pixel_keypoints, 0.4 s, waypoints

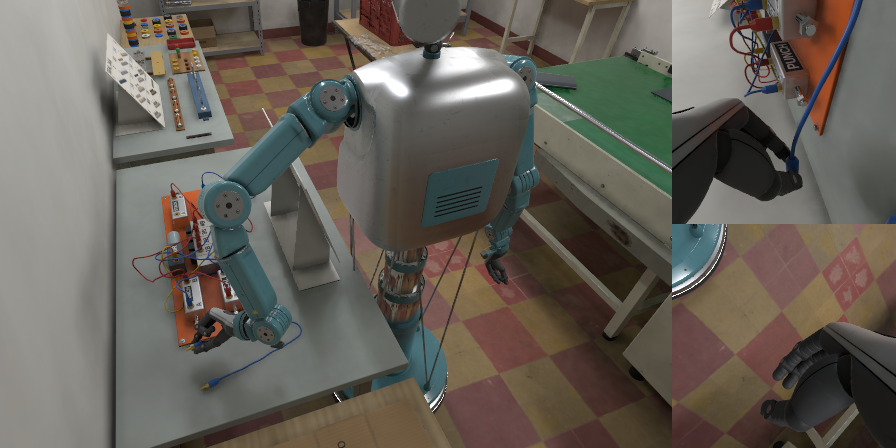R 601 204 1625, 44 89 6, -17 2 98, 25, tips 15 27 124, 21 67 125, 4 67 126. L -327 283 1061, -74 67 11, 51 65 -55, 3, tips 12 -33 125, 17 -56 126, 7 -45 63. Base. Camera 1795, 2 -75 -67

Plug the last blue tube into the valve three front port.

R650538500668583497660582503t500500500i500500500m500500499 L398628500362681502361673498t502491498i500508498m500500500 B500500500
